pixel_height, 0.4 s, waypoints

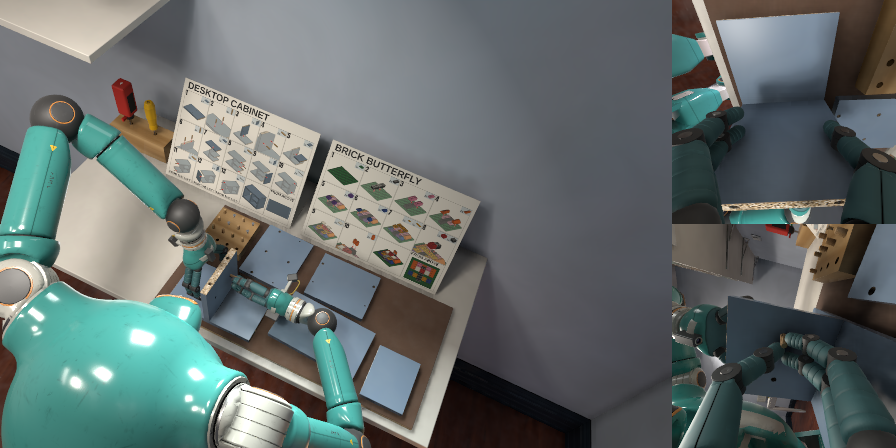R -85 1188 658, -90 4 43, 15 97 22, 0, tips 0 -8 145, 12 9 146, -12 4 145. L -149 1176 657, 22 97 -9, 50 -3 87, 88, tips 0 53 146, 12 -51 147, -12 -52 147. Base. Camera 1284, 11 80 58, 99 -13 0

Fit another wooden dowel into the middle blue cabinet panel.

R237281096500500500507t500494500i500505500m500506500 L211278107499500501501t500501500i500499500m500500500 B499500500
